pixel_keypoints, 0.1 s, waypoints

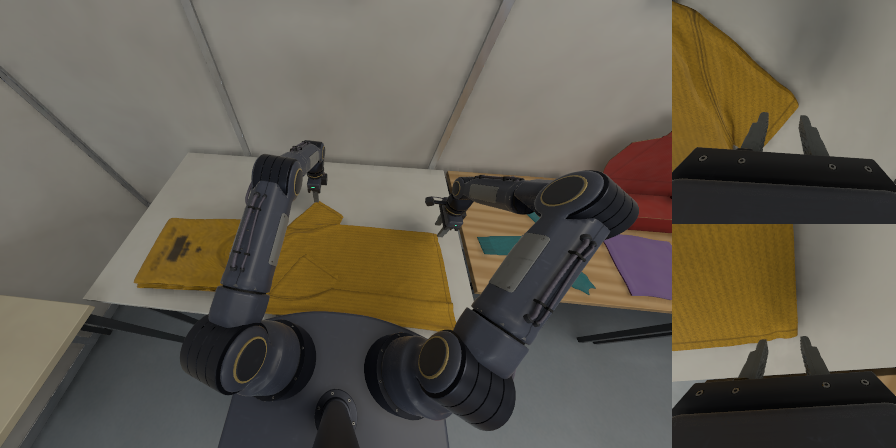R 394 18 851, 0 55 83, 10 -83 55, 42. L -79 -122 945, 0 55 83, 9 -83 55, 40. Base. Head 6 56. Camera 795, 0 -56 -83

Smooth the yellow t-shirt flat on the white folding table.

R614482520 L478429519481452516479468517 B500500500 E502500
